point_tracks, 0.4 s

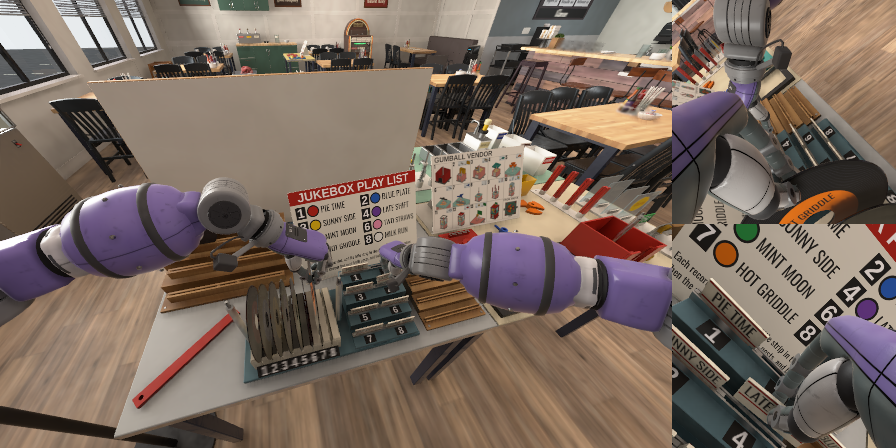R 148 135 610, 13 69 72, -37 -64 68, 0, tips 15 40 124, 20 54 125, 5 52 125, -13 50 121. L -47 110 461, 5 73 68, -99 14 -7, 0, tips 15 -40 124, 20 -52 126, 4 -52 124, -13 -50 121. Base. Head 6 42. Camera 639, 0 -74 -67
0: (391.8, 245.4, 0.524)
1: (391.3, 275.4, 0.603)
2: (387.4, 269.6, 0.617)
3: (0.015, 0.040, 0.124)
4: (0.020, 0.054, 0.125)
5: (0.005, 0.052, 0.125)
6: (-0.013, 0.050, 0.121)
10: (303.2, 236.0, 0.379)
11: (307.1, 277.1, 0.460)
12: (316.8, 275.6, 0.461)
13: (0.015, -0.040, 0.124)
14: (0.020, -0.052, 0.126)
15: (0.004, -0.052, 0.124)
16: (-0.013, -0.050, 0.121)
base: (0.000, 0.000, 0.000)
head: (0.107, 0.739)

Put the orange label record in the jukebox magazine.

0: (393.6, 247.7, 0.523)
1: (391.7, 276.4, 0.605)
2: (387.7, 270.6, 0.618)
3: (0.016, 0.052, 0.120)
4: (0.020, 0.046, 0.122)
5: (0.004, 0.050, 0.124)
6: (-0.012, 0.049, 0.120)
10: (303.2, 235.9, 0.379)
11: (307.4, 277.0, 0.460)
12: (317.1, 275.5, 0.461)
13: (0.016, -0.054, 0.119)
14: (0.020, -0.043, 0.122)
15: (0.004, -0.051, 0.124)
16: (-0.012, -0.049, 0.121)
head: (0.106, 0.738)
